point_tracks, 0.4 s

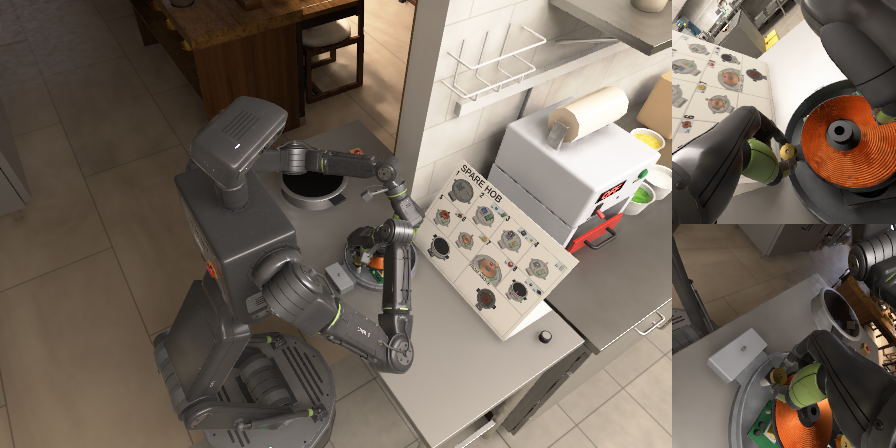R 67 102 1416, 0 65 76, -73 -53 44, 11, tips 15 28 125, 15 63 126, 6 45 62, -10 43 56, -22 41 51. L 204 41 1473, -1 66 75, -65 -57 50, 10, tips 15 -30 124, 15 -63 126, 7 -45 63, -11 -43 56, -22 -41 51. Base. Camera 1205, 2 -65 -76
0: (359.9, 231.7, 1.325)
1: (362.0, 261.0, 1.409)
2: (354.1, 255.1, 1.423)
3: (0.015, 0.028, 0.125)
4: (0.015, 0.063, 0.126)
5: (0.006, 0.045, 0.062)
6: (-0.010, 0.043, 0.056)
7: (-0.022, 0.041, 0.051)
10: (407.2, 209.4, 1.383)
11: (399.0, 233.7, 1.480)
12: (406.1, 239.4, 1.465)
13: (0.015, -0.030, 0.124)
14: (0.015, -0.063, 0.126)
15: (0.007, -0.045, 0.063)
16: (-0.011, -0.043, 0.056)
17: (-0.022, -0.041, 0.051)
base: (0.000, 0.000, 0.000)

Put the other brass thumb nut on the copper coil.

0: (359.7, 232.3, 1.327)
1: (360.4, 260.5, 1.414)
2: (355.3, 256.5, 1.423)
3: (0.016, 0.039, 0.122)
4: (0.017, 0.052, 0.123)
5: (0.006, 0.045, 0.063)
6: (-0.010, 0.042, 0.056)
7: (-0.021, 0.040, 0.052)
10: (407.1, 209.4, 1.383)
11: (400.0, 234.6, 1.478)
12: (404.8, 238.5, 1.468)
13: (0.016, -0.041, 0.121)
14: (0.018, -0.049, 0.121)
16: (-0.011, -0.043, 0.055)
17: (-0.021, -0.041, 0.052)
